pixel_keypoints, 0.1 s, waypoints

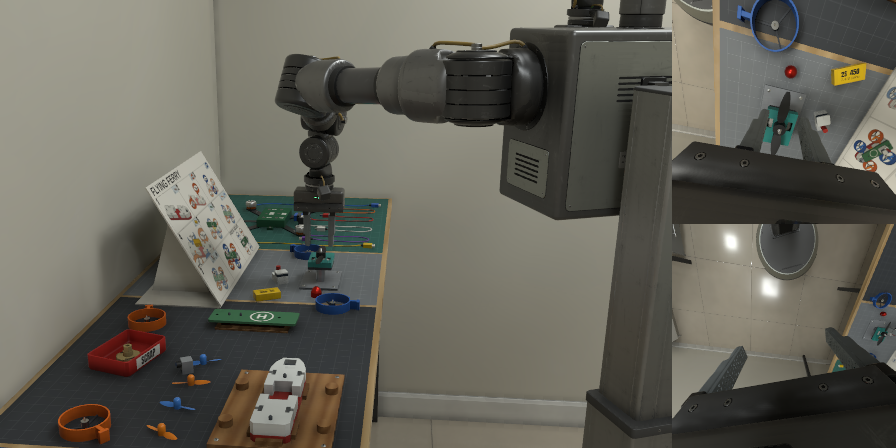R 489 -276 1474, 0 96 28, -96 7 -26, 110. L -38 37 1673, -1 96 28, -100 -3 8, 42. Camera 619, 0 -96 -28

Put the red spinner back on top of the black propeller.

R744203500766294500710296500 L481453486467529487495530487
